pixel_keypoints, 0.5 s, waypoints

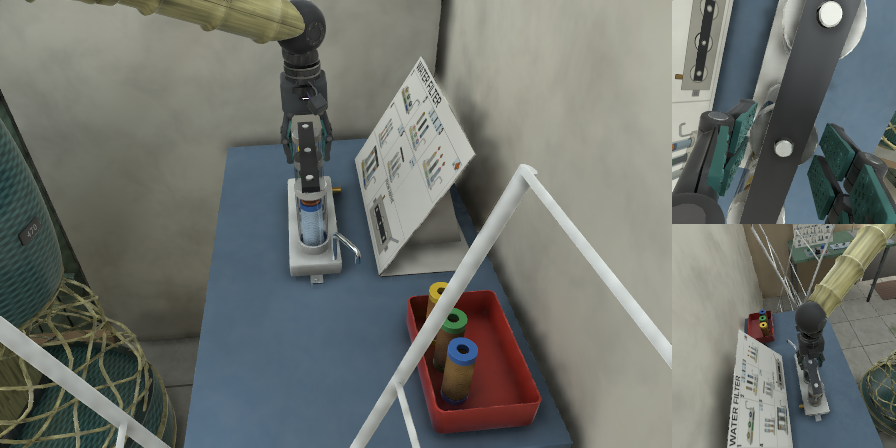R -55 -145 1014, 2 77 64, -100 8 -6, 56. Camera 721, -3 -78 -63

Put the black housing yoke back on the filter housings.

R465282486487370487451374487
